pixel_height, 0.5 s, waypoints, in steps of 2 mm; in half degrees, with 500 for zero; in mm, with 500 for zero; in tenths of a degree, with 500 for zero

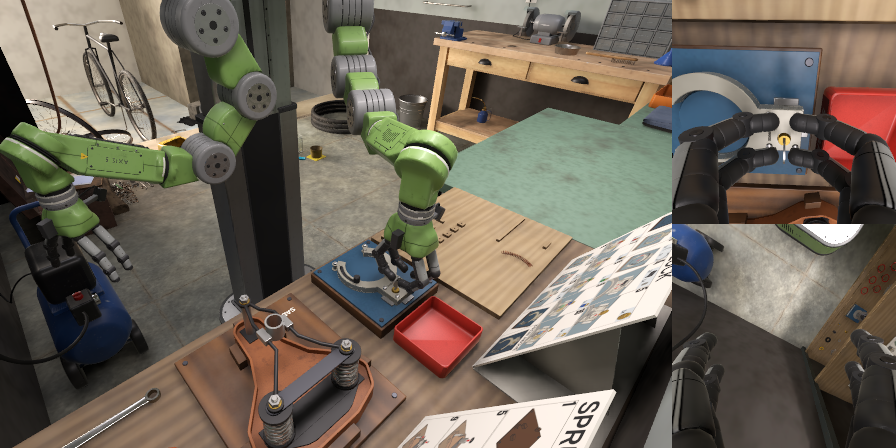R -502 520 583, 0 100 0, 96 0 -28, 126, tips 18 -74 147, 18 74 147, -18 74 147, -18 -74 147. L 133 502 524, -3 100 1, 67 3 -74, 8, tips 19 12 131, 18 -12 131, -18 -12 130, -18 12 130. Base. Camera 1365, 1 58 82, 100 -1 0

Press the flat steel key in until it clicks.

R090262422 L403272441498501497499t500500500i500500500m500499500r500500500 B500500500
